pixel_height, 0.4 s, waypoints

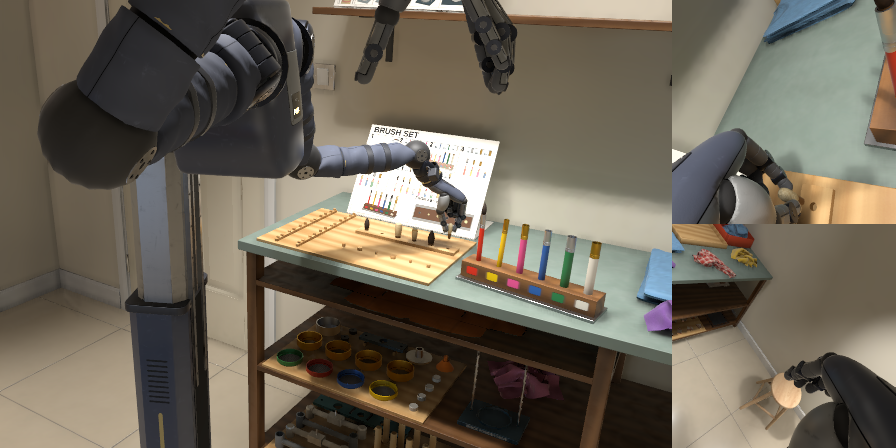R 87 62 598, 0 100 0, 100 0 -9, 96, tips 15 -12 123, 21 106 124, 4 106 125, -13 107 122, -28 104 102. L 323 564 1612, 0 100 0, -99 0 -15, 0, tips 15 -36 124, 16 -59 125, 6 -44 68, -10 -40 61, -22 -40 55. Base. Camera 643, 1 33 94, 100 -3 0

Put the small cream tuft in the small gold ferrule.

R428073582 L449225083500500500499t501496499i501503499m500499498r500499499l500499499 B500500500
